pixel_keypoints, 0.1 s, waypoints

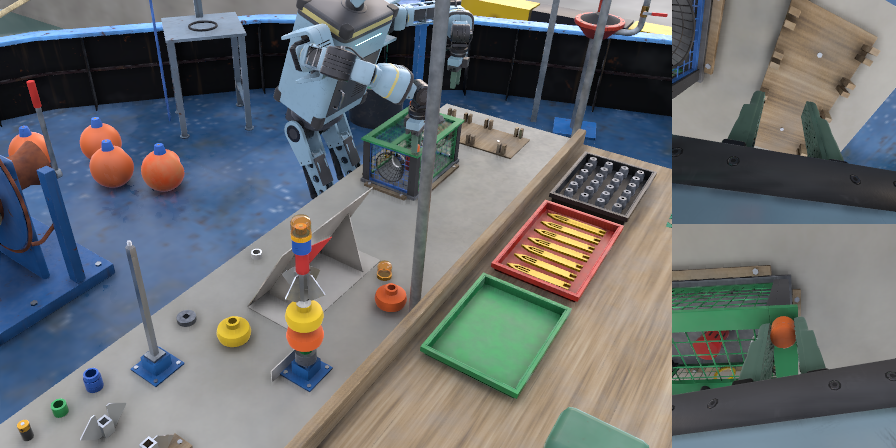R 281 -270 2272, 1 81 58, -44 52 -73, 23. L 487 -577 2647, 0 82 58, 45 -52 73, 40. Base. Camera 1300, 0 -82 -58

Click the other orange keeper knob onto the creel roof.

R581341501578385498577388505 L620247500 B500500500
